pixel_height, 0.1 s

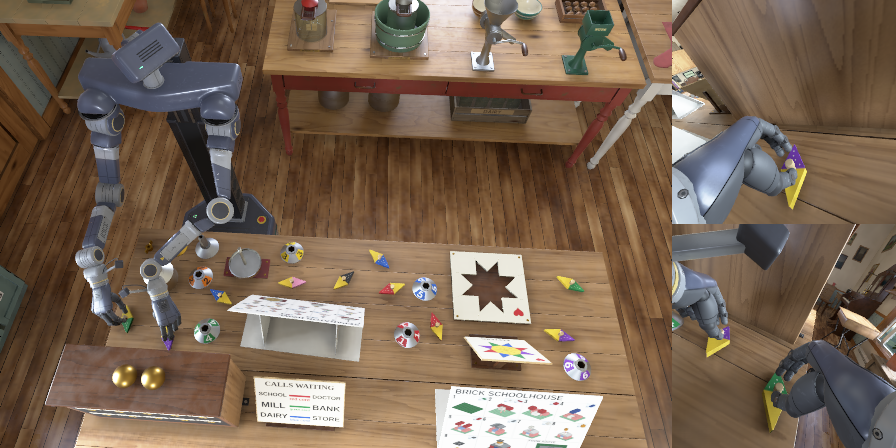R -775 1622 544, 32 92 -21, 0 -22 -97, 23, tips 15 28 125, 24 65 126, 6 66 125, -10 41 66, -21 39 60. L -612 1622 480, -12 92 -37, -57 24 78, 25, tips 15 -26 124, 23 -66 125, 6 -67 125, -10 -40 67, -21 -39 60. Base. Camera 1664, -1 87 49, 100 1 0

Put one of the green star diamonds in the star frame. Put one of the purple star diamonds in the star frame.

R123316032500500500491t500505500i500494500m500495500r500500500l500500500 L165333033500500500493t500497500i500505500m500504500l500500500 B500500500
